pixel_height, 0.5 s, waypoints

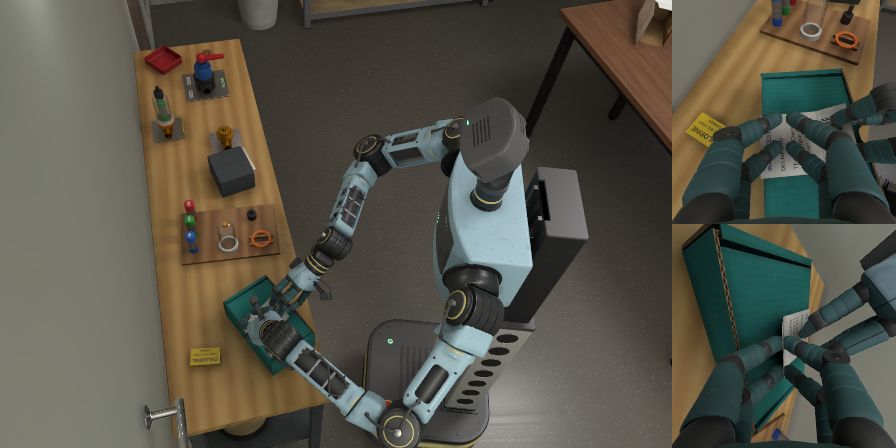R -80 1370 701, -62 62 -49, -48 -79 -38, 0, tips 19 -7 130, 19 6 131, -19 6 131, -19 -6 131. L -139 1365 657, -37 74 56, 83 -1 55, 3, tips 19 10 131, 19 -10 131, -19 -9 132, -19 10 131. Base. Camera 1470, 4 82 57, 100 -5 0

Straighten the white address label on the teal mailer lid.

R277306100t500504498i500493496m500491496r500508496 L254321098500500501500i500500500m500499499r500500500 B500500500
